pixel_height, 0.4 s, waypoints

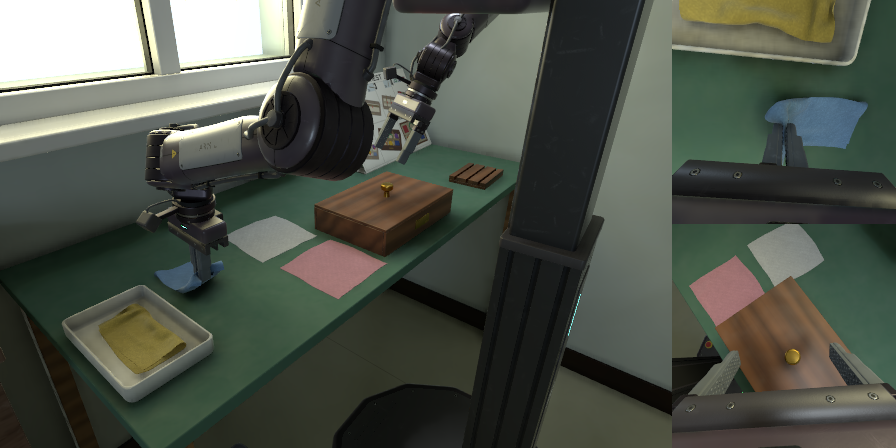R 123 298 963, -44 88 -15, -32 0 95, 110. L -246 439 676, -6 100 5, -76 -8 64, 4. Base. Camera 482, 0 45 89, 100 0 0

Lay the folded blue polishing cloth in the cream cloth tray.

R390149183500500500500 L155208170509500511498 B500500500
